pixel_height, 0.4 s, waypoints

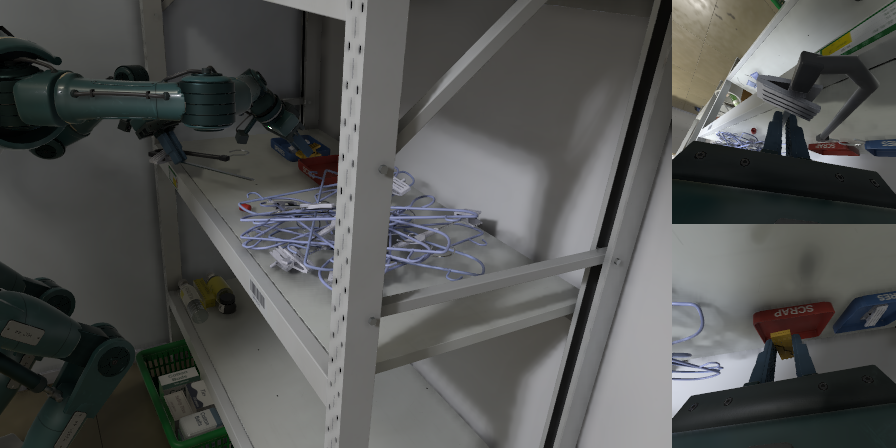R -56 422 1312, 54 74 39, -58 0 82, 23. L -346 453 1303, 54 79 -29, 48 0 88, 7. Base. Camera 507, 2 42 91, 100 -5 0

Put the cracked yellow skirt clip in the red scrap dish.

R317157047502514498477 L178156054500500500493 B500500500
